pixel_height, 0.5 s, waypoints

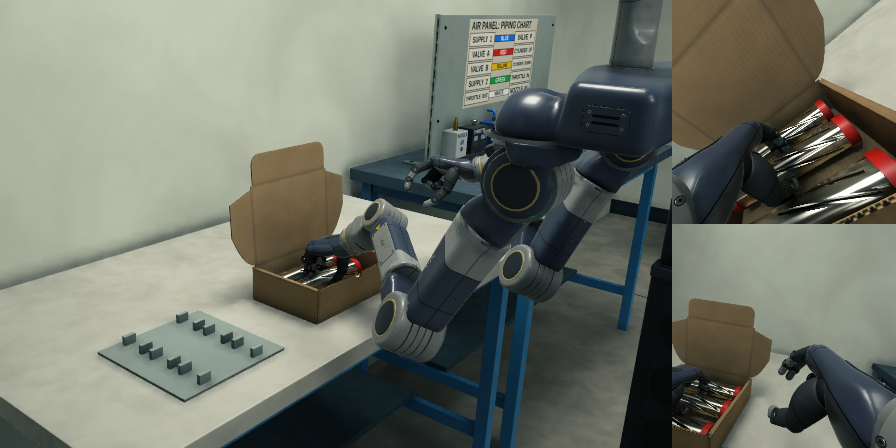R 202 423 1534, -67 73 -14, -63 -45 63, 46, tips 15 16 124, 23 77 125, 6 77 125, -10 40 66, -22 39 59. L -9 580 1391, -19 97 16, 76 25 -60, 34, tips 14 -21 124, 24 -70 125, 7 -70 126, -10 -43 56, -22 -42 51. Base. Camera 610, 1 31 95, 100 -4 0

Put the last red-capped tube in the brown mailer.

R418193187500500500501t500500500i500501500m500500500r500500500l500500498 L322279029499500500509t500504499i499494500m499494500r500500500l500500500 B500500500
